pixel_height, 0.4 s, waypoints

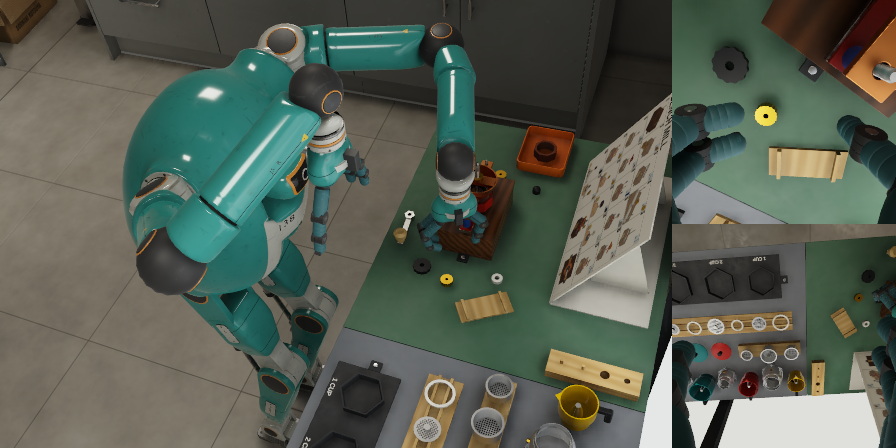R -106 881 795, 1 100 0, 40 0 92, 126, tips 0 -75 146, 12 74 147, -12 74 147. L 86 1256 1017, -3 100 1, 99 3 16, 64, tips 0 48 145, 12 -34 135, -12 -33 135. Base. Camera 1352, -9 75 65, 99 12 0

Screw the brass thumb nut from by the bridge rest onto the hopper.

R338208471500500500500 L446267051499477500487t500488489i500501496m500501496 B500500500
